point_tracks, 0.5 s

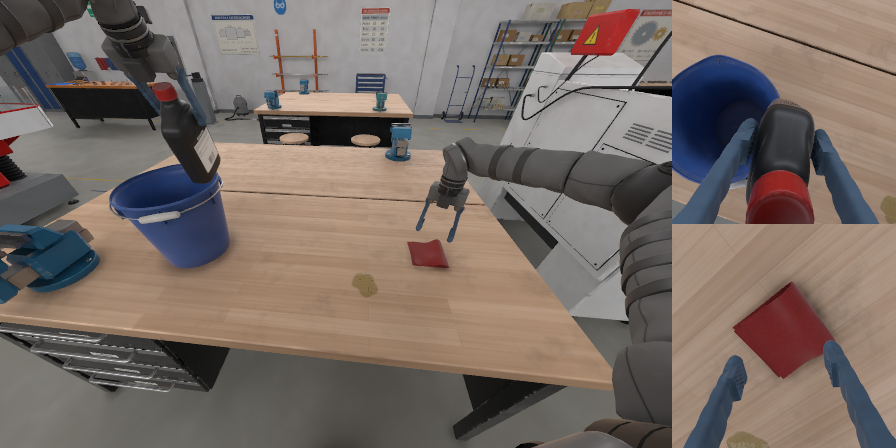R 325 23 736, 0 79 61, 82 35 -45, 85. L -363 -256 537, -7 39 92, 100 -2 8, 57. Camera 580, 0 -79 -61
0: (444.9, 198.7, 0.662)
1: (418.1, 224.4, 0.759)
2: (450.6, 236.0, 0.712)
10: (148.9, 63.6, 0.427)
11: (200.4, 116.3, 0.540)
12: (166.7, 115.7, 0.534)

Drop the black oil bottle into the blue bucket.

0: (445.0, 198.7, 0.662)
1: (418.1, 224.4, 0.759)
2: (450.7, 236.0, 0.712)
10: (95.8, 88.8, 0.445)
11: (152.5, 133.2, 0.561)
12: (122.5, 131.3, 0.552)
